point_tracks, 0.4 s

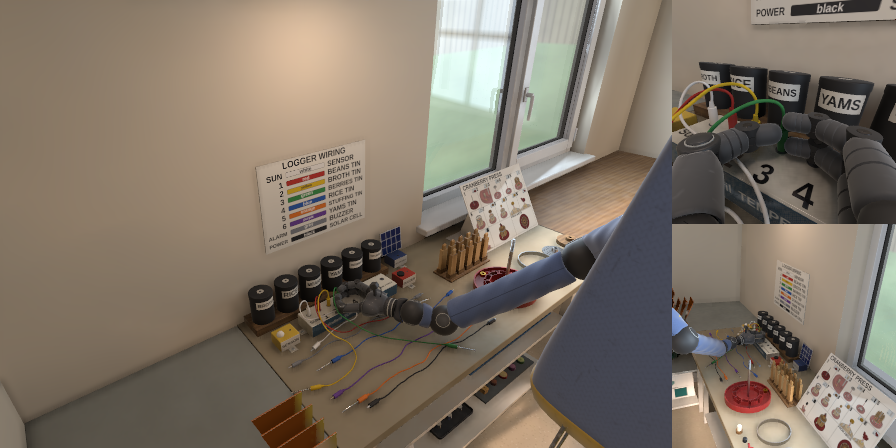R 5 236 1422, -88 -14 46, 47 -44 76, 1, tips 0 -14 159, 15 7 160, -15 12 161. Base. Camera 937, -3 -89 -46
0: (369.2, 301.1, 1.367)
1: (335.1, 294.8, 1.414)
2: (338.1, 291.3, 1.431)
3: (0.000, -0.014, 0.159)
4: (0.015, 0.007, 0.160)
5: (-0.015, 0.012, 0.161)
base: (0.000, 0.000, 0.000)

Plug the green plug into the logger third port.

0: (369.4, 303.5, 1.369)
1: (335.4, 297.3, 1.417)
2: (338.2, 293.9, 1.432)
3: (0.000, 0.004, 0.147)
4: (0.015, -0.008, 0.151)
5: (-0.015, -0.004, 0.152)
